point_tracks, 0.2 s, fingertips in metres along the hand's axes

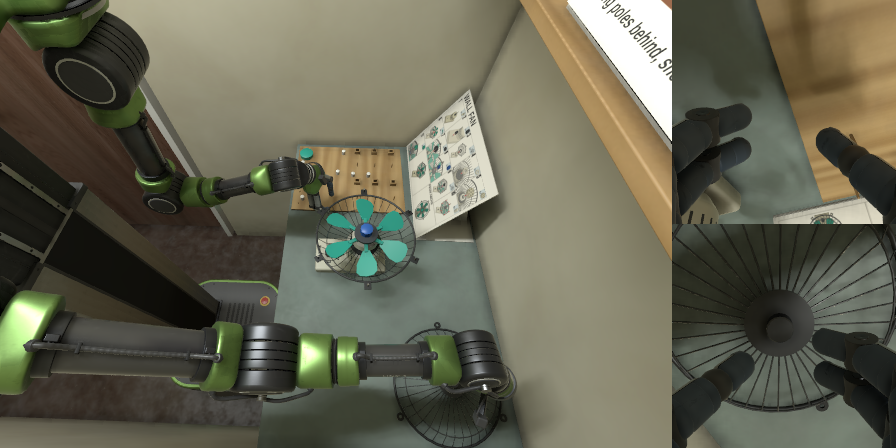R 286 354 677, -5 49 87, -94 -31 12, 36, tips 0 -27 146, 12 26 147, -12 26 147. L -28 -78 975, 34 48 81, 38 -86 34, 40, tips 0 29 146, 12 -28 147, -12 -28 146. Base. Camera 877, 0 -51 -86
0: (487.9, 377.1, 0.573)
1: (473.9, 384.2, 0.674)
2: (449.3, 375.0, 0.681)
3 thumb: (0.000, -0.027, 0.146)
4 index: (0.012, 0.026, 0.147)
5 middle: (-0.012, 0.026, 0.147)
10: (311.5, 176.8, 0.878)
11: (329.9, 191.6, 0.985)
12: (322.7, 206.8, 0.965)
13 thumb: (0.000, 0.029, 0.146)
14 index: (0.012, -0.028, 0.147)
15 middle: (-0.012, -0.028, 0.146)
base: (0.000, 0.000, 0.000)

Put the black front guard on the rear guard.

0: (484.0, 377.5, 0.588)
1: (470.9, 384.3, 0.689)
2: (446.9, 375.3, 0.695)
3 thumb: (0.000, -0.027, 0.145)
4 index: (0.012, 0.026, 0.146)
10: (311.8, 180.5, 0.892)
11: (330.0, 194.7, 0.999)
12: (322.9, 209.6, 0.979)
13 thumb: (0.000, 0.028, 0.145)
15 middle: (-0.012, -0.027, 0.146)
